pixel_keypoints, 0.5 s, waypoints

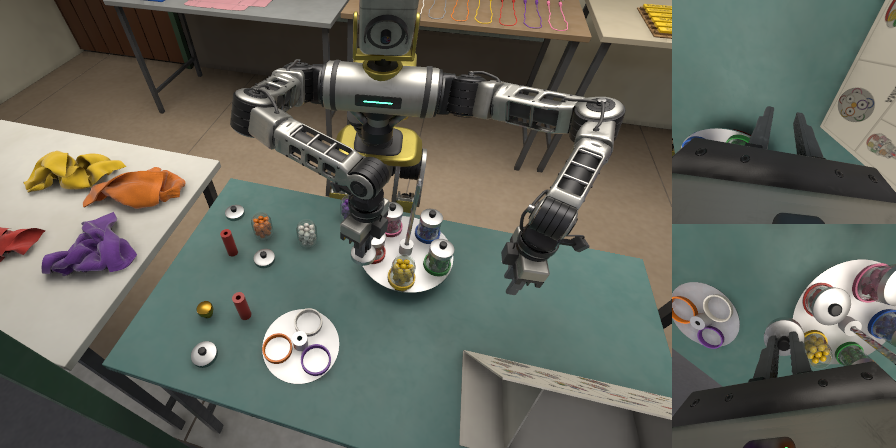R 60 53 830, 1 65 76, 59 -62 52, 16. L 379 126 806, 2 65 76, -20 75 -63, 29. Base. Camera 832, -2 -65 -76

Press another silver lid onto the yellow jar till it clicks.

R573484503563544505569531500 L694536500 B500500500
